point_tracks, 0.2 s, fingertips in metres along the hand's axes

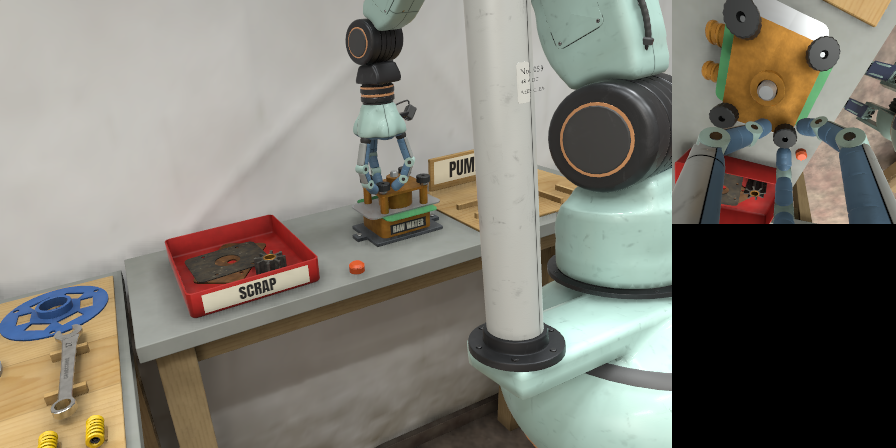R 87 -77 945, 9 92 37, 26 34 -91, 32, tips 0 -24 147, 21 12 146, -21 12 147. Base. Camera 408, -9 -92 -38
0: (377.8, 117.6, 0.901)
1: (376.8, 178.3, 0.969)
2: (386.4, 185.7, 0.922)
3 thumb: (0.000, -0.024, 0.147)
4 index: (0.021, 0.012, 0.146)
5 middle: (-0.021, 0.012, 0.147)
base: (0.000, 0.000, 0.000)

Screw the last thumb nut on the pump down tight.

0: (377.7, 117.6, 0.901)
1: (375.2, 178.6, 0.968)
2: (388.2, 185.4, 0.922)
4 index: (0.021, 0.012, 0.147)
